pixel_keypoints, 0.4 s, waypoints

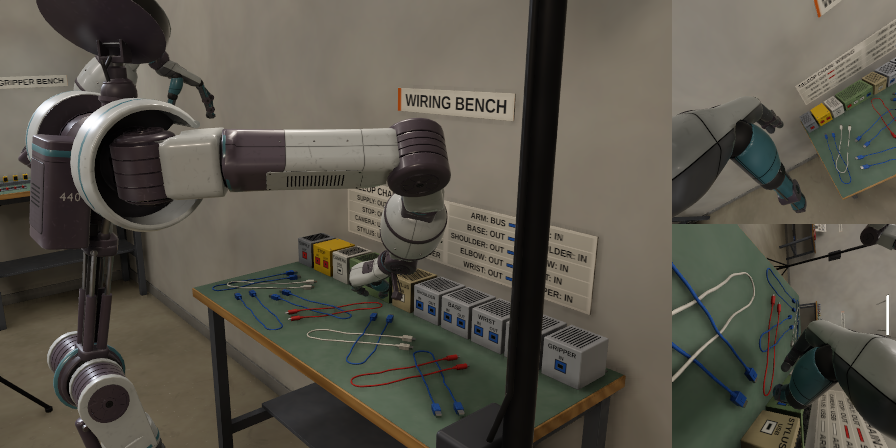R 105 194 1740, 24 50 83, -94 -9 33, 14, tips 22 34 153, 23 82 155, 9 54 93. L -452 -338 1903, 2 96 27, -80 18 -57, 119, tips 21 14 152, 30 -130 154, 6 -130 154. Base. Camera 739, -2 -96 -27

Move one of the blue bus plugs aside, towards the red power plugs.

R525600505540628505531626504t499501500i500497499m500500500 L350276500 B500500500
